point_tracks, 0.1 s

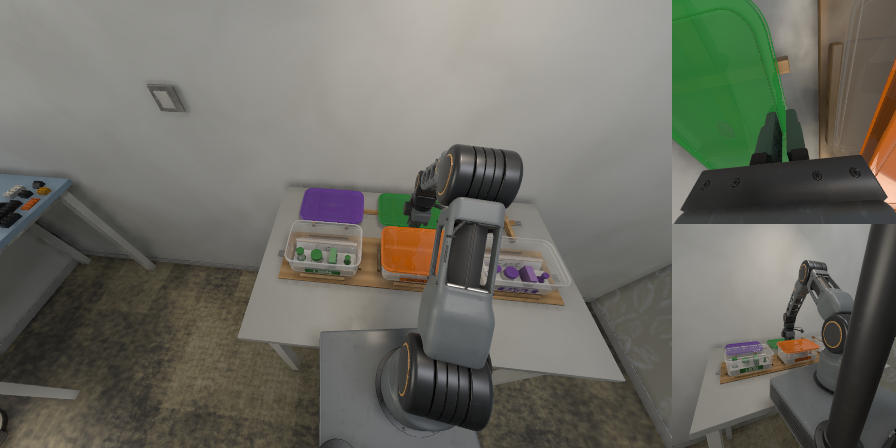R 270 -1 870, 0 61 79, -10 79 -61, 9. Base. Head -2 52. Camera 724, 0 -61 -79
0: (422.0, 199.0, 0.774)
1: (412.1, 219.3, 0.879)
2: (412.8, 226.0, 0.861)
base: (0.000, 0.000, 0.000)
head: (-0.035, 0.910)

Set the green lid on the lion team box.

0: (424.5, 189.4, 0.738)
1: (414.0, 212.2, 0.841)
2: (414.7, 218.3, 0.825)
head: (-0.037, 0.910)
